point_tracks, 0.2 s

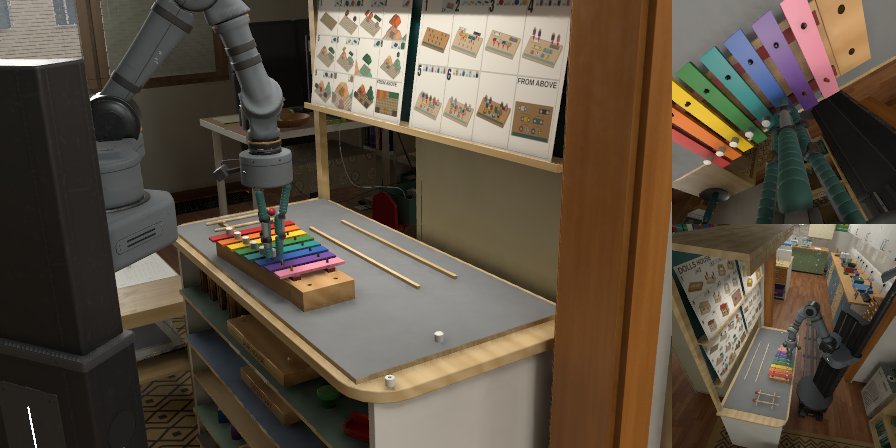R -128 50 1494, 4 95 30, 63 21 -75, 13. Base. Camera 586, -4 -95 -31
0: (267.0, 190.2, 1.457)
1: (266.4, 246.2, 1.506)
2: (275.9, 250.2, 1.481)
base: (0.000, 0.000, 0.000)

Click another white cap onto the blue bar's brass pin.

0: (267.1, 192.6, 1.459)
1: (267.4, 248.8, 1.506)
2: (275.3, 252.1, 1.485)
